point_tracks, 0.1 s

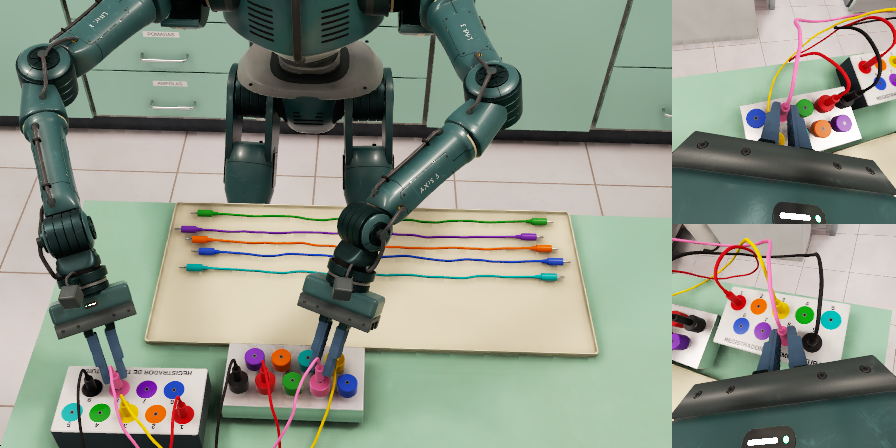R -320 213 1199, 27 95 13, -92 29 -26, 11. L -20 201 1196, -29 95 14, -90 -32 30, 12. Base. Camera 1114, 0 -68 -74
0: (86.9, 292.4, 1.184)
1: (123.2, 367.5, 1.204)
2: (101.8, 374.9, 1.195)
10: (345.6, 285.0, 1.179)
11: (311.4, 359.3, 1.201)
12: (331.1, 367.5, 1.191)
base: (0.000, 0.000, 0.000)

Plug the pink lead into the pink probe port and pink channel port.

0: (88.0, 296.8, 1.191)
1: (120.3, 372.5, 1.210)
2: (106.4, 377.3, 1.205)
10: (345.5, 290.3, 1.188)
11: (315.1, 365.3, 1.208)
12: (327.5, 370.5, 1.202)
